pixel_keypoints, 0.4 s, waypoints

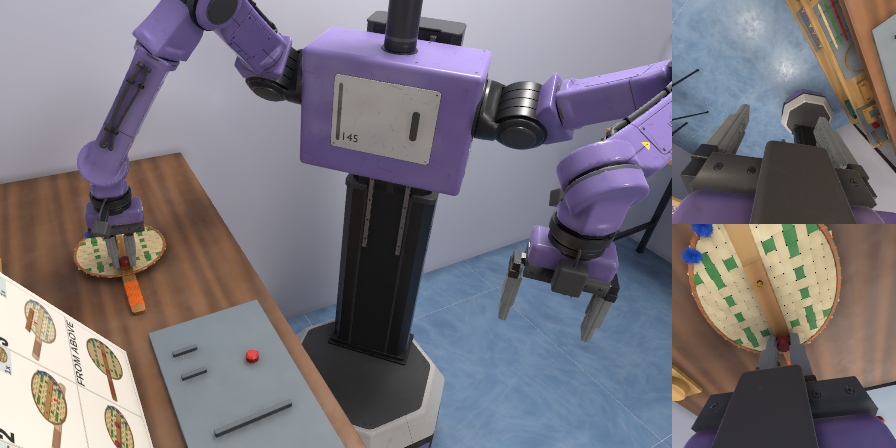R -411 67 1033, -7 82 57, 95 -13 29, 19. L 275 122 699, -6 81 58, -95 -23 22, 94. Base. Camera 712, 6 -81 -58

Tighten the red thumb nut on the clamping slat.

R278473501274553499303547503 L735529500 B500500500
